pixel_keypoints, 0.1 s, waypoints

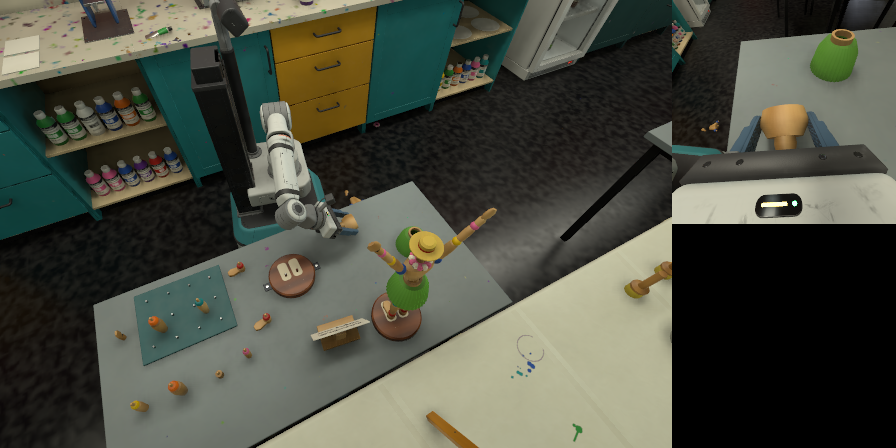R 42 -2 1091, 75 11 65, 38 73 -56, 64. Base. Camera 1662, 1 -57 -82

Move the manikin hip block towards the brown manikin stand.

R487484480509493484519512477 B500500501
